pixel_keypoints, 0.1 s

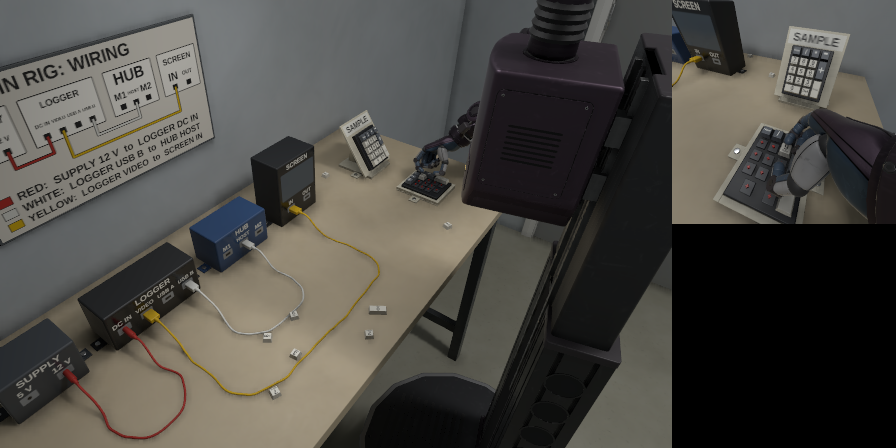R 247 -132 1263, -24 96 12, -79 -27 56, 16, tips 14 19 90, 14 59 92, 6 36 62, -8 34 55, -18 33 50. Base. Camera 730, 0 -78 -63

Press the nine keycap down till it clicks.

R602362500596430500584425500t500500500i500500500m500500500r500500499l500500500 B500500500
